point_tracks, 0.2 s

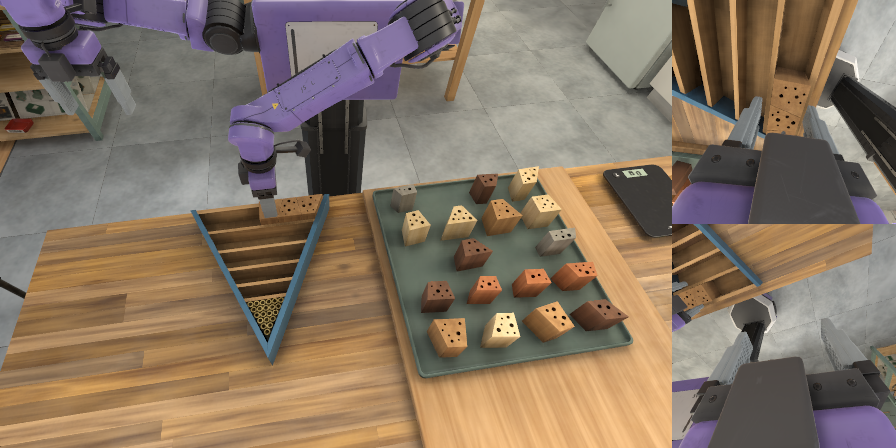R -422 -213 671, 0 56 83, -100 0 0, 94. L -149 -53 844, 0 57 83, -15 -82 56, 57. Base. Camera 787, 0 -56 -83
0: (56.6, 38.7, 0.572)
1: (130.0, 103.6, 0.671)
2: (66.1, 103.9, 0.671)
10: (259.6, 162.1, 0.745)
11: (267.7, 186.4, 0.866)
12: (269.4, 213.3, 0.822)
base: (0.000, 0.000, 0.000)

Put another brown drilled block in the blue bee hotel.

0: (57.1, 38.5, 0.572)
1: (130.4, 103.6, 0.671)
2: (66.5, 103.8, 0.671)
10: (281.1, 164.4, 0.712)
11: (286.7, 189.8, 0.832)
12: (289.1, 216.8, 0.791)
